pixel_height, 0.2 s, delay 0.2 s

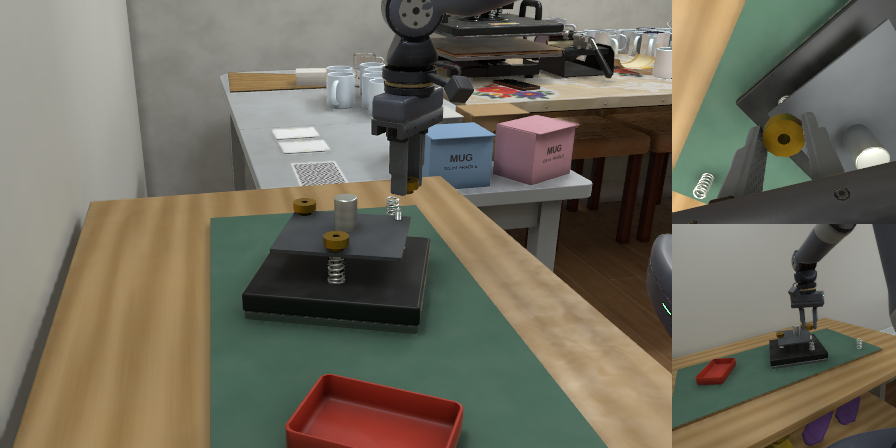R 93 294 894, 0 100 1, -56 1 -83, 32. Base. Camera 444, 0 37 93, 100 0 0

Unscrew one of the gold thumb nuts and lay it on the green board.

R441185153500599501468 B500500500
